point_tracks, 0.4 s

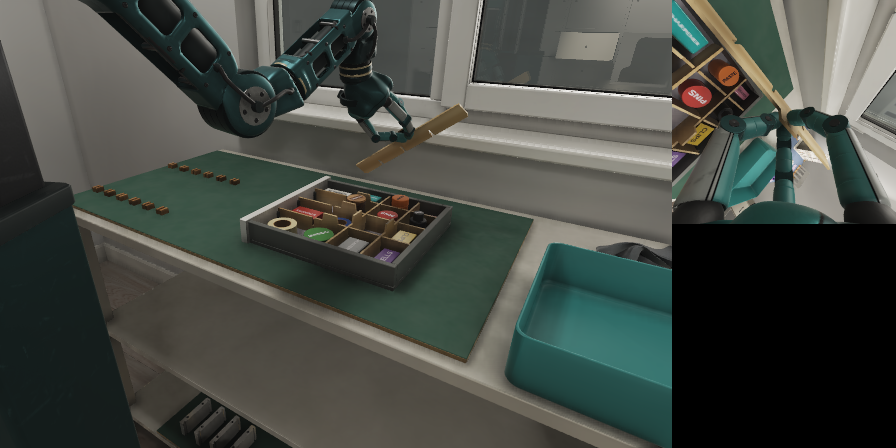R 141 -181 847, 70 53 47, 71 -61 -37, 0, tips 0 -9 149, 11 6 150, -3 2 150. Base. Camera 407, 1 -90 -43
0: (365.0, 92.2, 0.790)
1: (401.2, 136.1, 0.851)
2: (408.9, 129.2, 0.843)
3: (0.000, -0.009, 0.149)
4: (0.011, 0.006, 0.150)
5: (-0.003, 0.002, 0.150)
base: (0.000, 0.000, 0.000)

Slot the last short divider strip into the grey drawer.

0: (353.7, 105.8, 0.794)
1: (384.0, 156.5, 0.849)
2: (394.6, 152.2, 0.829)
3: (0.000, 0.005, 0.141)
4: (-0.010, -0.006, 0.135)
5: (0.018, -0.010, 0.133)
